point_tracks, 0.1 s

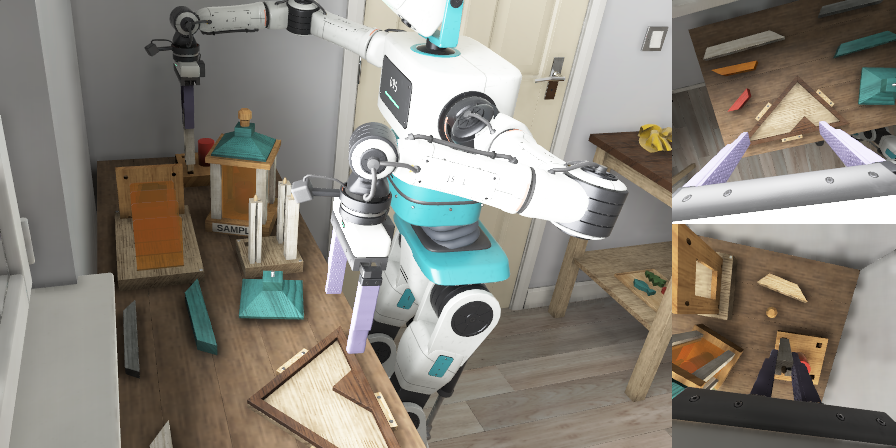R -388 -269 1693, -8 87 50, -34 -49 80, 24. L 13 131 947, -13 87 48, -22 -50 84, 128. Base. Camera 816, 8 -87 -49
0: (185.6, 75.8, 1.634)
1: (188.7, 123.6, 1.676)
2: (186.0, 117.6, 1.711)
10: (355.9, 242.7, 0.889)
11: (332.5, 283.2, 1.009)
12: (356.4, 345.5, 0.885)
base: (0.000, 0.000, 0.000)

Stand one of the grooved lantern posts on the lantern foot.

0: (186.3, 77.5, 1.637)
1: (188.2, 123.5, 1.688)
2: (187.0, 120.7, 1.704)
